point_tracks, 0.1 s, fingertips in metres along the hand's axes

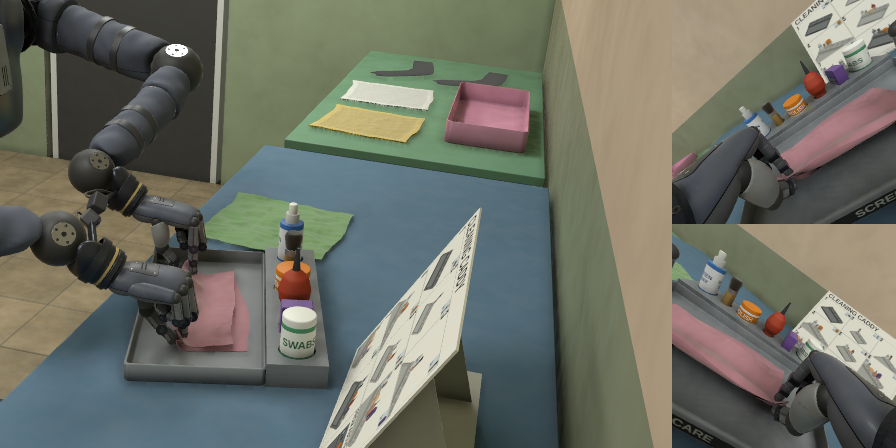R -217 152 1283, 25 86 44, 96 -27 -3, 1, tips 14 29 124, 18 45 123, 6 45 63, -10 43 56, -22 41 51. L -235 71 1480, 26 91 33, -96 27 3, 0, tips 16 -31 124, 18 -46 124, 6 -45 63, -10 -43 56, -22 -42 51. Base. Camera 669, 9 -92 -37
0: (153.5, 258.7, 1.230)
1: (175.4, 332.0, 1.283)
2: (189.4, 328.1, 1.283)
3 thumb: (0.014, 0.029, 0.124)
4 index: (0.018, 0.045, 0.123)
5 middle: (0.006, 0.045, 0.063)
6 ring: (-0.010, 0.043, 0.056)
7 little: (-0.022, 0.041, 0.051)
10: (168.2, 199.3, 1.440)
11: (186.0, 267.8, 1.480)
12: (197.7, 264.5, 1.479)
13 thumb: (0.016, -0.031, 0.124)
14 index: (0.018, -0.046, 0.124)
15 middle: (0.006, -0.045, 0.063)
16 ring: (-0.010, -0.043, 0.056)
17 little: (-0.022, -0.042, 0.051)
base: (0.000, 0.000, 0.000)

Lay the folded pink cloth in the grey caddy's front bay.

0: (151.6, 260.4, 1.231)
1: (174.7, 333.4, 1.284)
2: (188.5, 329.3, 1.283)
3 thumb: (0.016, 0.041, 0.121)
4 index: (0.019, 0.036, 0.120)
7 little: (-0.021, 0.041, 0.051)
10: (167.1, 201.2, 1.441)
11: (185.6, 269.3, 1.482)
12: (197.2, 266.0, 1.481)
13 thumb: (0.016, -0.042, 0.121)
14 index: (0.019, -0.036, 0.120)
17 little: (-0.021, -0.042, 0.051)
